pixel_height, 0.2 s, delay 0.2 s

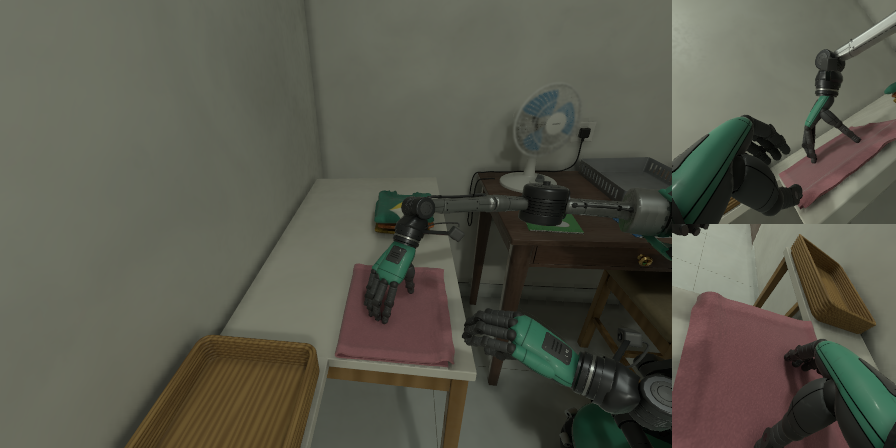R 95 533 577, -1 100 -2, -67 -2 -74, 96, tips 15 -12 123, 21 105 124, 4 106 126, -13 107 122, -28 104 103. L 218 476 413, -58 61 54, 52 79 -32, 40, tips 15 -19 125, 21 -75 126, 4 -75 125, -13 -75 122, -27 -77 110. Base. Camera 553, -4 48 88, 100 9 0

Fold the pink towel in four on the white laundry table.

R395299019500510500500t500501500i500500500m500501499r500500500l500500500 L482337077500500500499t500500500i500500500m500500500r500500500l500500500 B500500500
